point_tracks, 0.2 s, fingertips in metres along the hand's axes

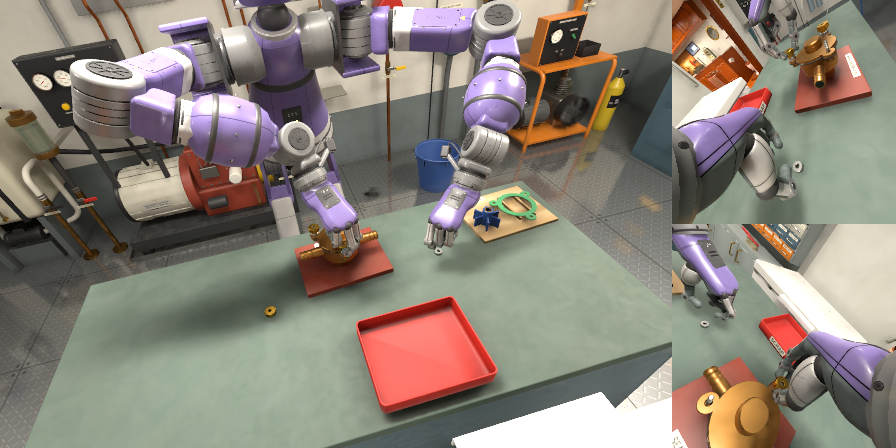R 16 40 700, 11 74 66, 61 47 -63, 15, tips 15 31 124, 24 61 125, 6 61 125, -10 43 56. L 237 40 770, 12 74 66, 69 -54 48, 16, tips 17 -25 106, 17 -69 108, 6 -44 74, -10 -40 66. Base. Camera 607, -12 -74 -66
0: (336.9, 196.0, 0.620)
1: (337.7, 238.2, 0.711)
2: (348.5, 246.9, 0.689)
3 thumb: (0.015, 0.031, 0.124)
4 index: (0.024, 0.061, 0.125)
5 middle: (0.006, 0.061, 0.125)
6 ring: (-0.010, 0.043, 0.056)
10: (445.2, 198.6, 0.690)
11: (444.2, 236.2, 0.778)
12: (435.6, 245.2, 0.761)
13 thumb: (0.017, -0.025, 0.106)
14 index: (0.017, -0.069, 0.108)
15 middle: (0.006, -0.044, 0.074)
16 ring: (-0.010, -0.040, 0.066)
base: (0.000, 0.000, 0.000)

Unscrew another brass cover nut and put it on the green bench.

0: (336.5, 197.2, 0.621)
1: (338.4, 242.1, 0.705)
2: (347.3, 244.5, 0.697)
3 thumb: (0.015, 0.051, 0.117)
4 index: (0.023, 0.053, 0.122)
5 middle: (0.006, 0.052, 0.122)
6 ring: (-0.010, 0.044, 0.056)
10: (445.1, 199.1, 0.691)
11: (444.1, 236.5, 0.779)
12: (435.6, 245.4, 0.762)
13 thumb: (0.018, -0.025, 0.107)
14 index: (0.018, -0.069, 0.107)
